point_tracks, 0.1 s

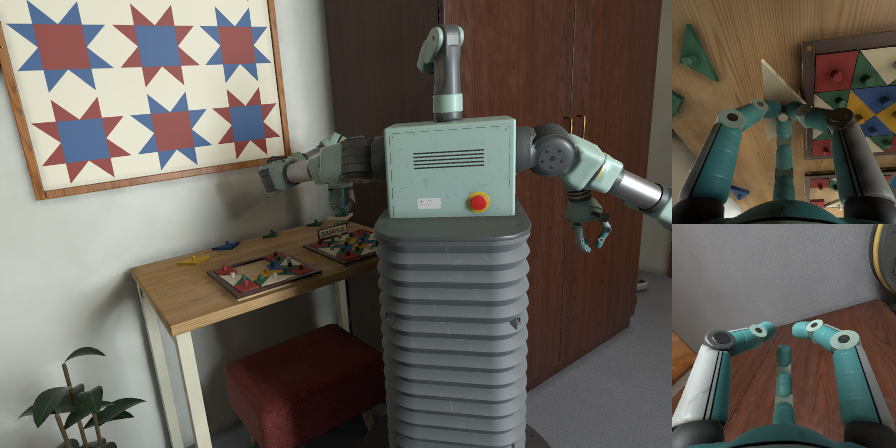R 736 60 1309, 36 88 31, -87 19 46, 22, tips 0 -19 146, 16 9 146, -16 9 146. L 24 -43 1626, 9 96 26, 84 7 -54, 8, tips 0 12 145, 10 -6 146, -10 -6 145. Base. Camera 462, -9 -96 -26
0: (581.2, 206.5, 1.273)
1: (597.2, 242.3, 1.300)
2: (581.0, 244.8, 1.319)
3: (0.000, -0.019, 0.146)
4: (0.016, 0.009, 0.146)
5: (-0.016, 0.009, 0.146)
10: (338.7, 178.0, 1.595)
11: (344.8, 211.2, 1.618)
12: (338.3, 210.7, 1.633)
13: (0.000, 0.012, 0.145)
14: (0.010, -0.006, 0.146)
15: (-0.010, -0.006, 0.145)
base: (0.000, 0.000, 0.000)

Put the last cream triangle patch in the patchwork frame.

0: (581.1, 206.5, 1.273)
1: (597.2, 242.3, 1.300)
2: (580.9, 244.8, 1.319)
4: (0.017, 0.009, 0.146)
5: (-0.017, 0.009, 0.146)
10: (329.4, 178.3, 1.564)
11: (334.8, 212.0, 1.590)
12: (330.1, 211.7, 1.600)
13: (0.000, 0.005, 0.142)
14: (0.001, -0.001, 0.141)
15: (-0.001, 0.000, 0.141)
